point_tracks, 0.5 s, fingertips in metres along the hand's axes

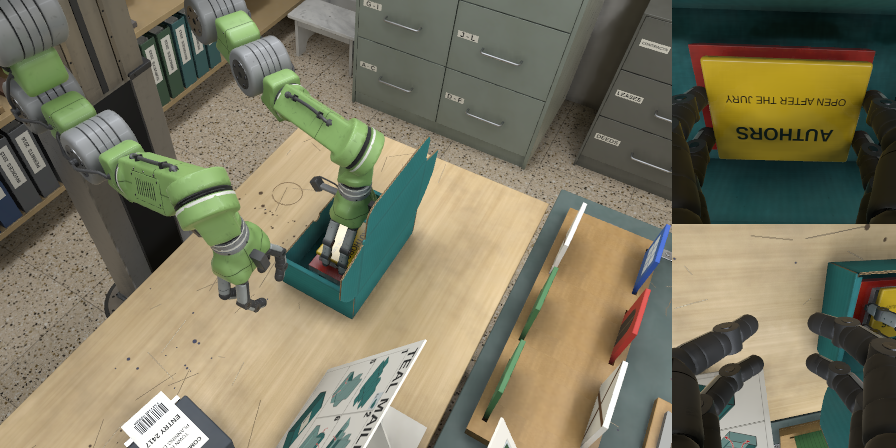R -125 99 939, 18 52 83, 51 -78 38, 36, tips 18 -27 146, 18 26 147, -18 26 147, -18 -25 146. L 31 34 1121, -1 63 77, 53 -65 54, 116, tips 19 67 149, 18 -65 149, -18 -65 149, -18 66 149. Base. Camera 934, 1 -64 -77
0: (236.2, 247.6, 0.839)
1: (250.2, 296.8, 0.928)
2: (269.2, 269.1, 0.950)
3 thumb: (0.018, -0.027, 0.146)
4 index: (0.018, 0.026, 0.147)
5 middle: (-0.018, 0.026, 0.147)
6 ring: (-0.018, -0.025, 0.146)
10: (353.1, 199.7, 1.029)
11: (367.7, 217.9, 1.158)
12: (332.7, 263.6, 1.084)
13 thumb: (0.019, 0.067, 0.149)
14 index: (0.018, -0.065, 0.149)
15 middle: (-0.018, -0.065, 0.149)
16 ring: (-0.018, 0.066, 0.149)
base: (0.000, 0.000, 0.000)

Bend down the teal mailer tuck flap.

0: (236.1, 247.3, 0.839)
1: (250.1, 296.8, 0.928)
2: (269.1, 268.8, 0.950)
3 thumb: (0.018, -0.026, 0.146)
6 ring: (-0.018, -0.026, 0.146)
10: (353.0, 199.5, 1.028)
11: (369.0, 216.1, 1.161)
12: (331.2, 265.4, 1.081)
13 thumb: (0.019, 0.073, 0.147)
14 index: (0.018, -0.074, 0.146)
15 middle: (-0.018, -0.073, 0.147)
16 ring: (-0.018, 0.074, 0.146)
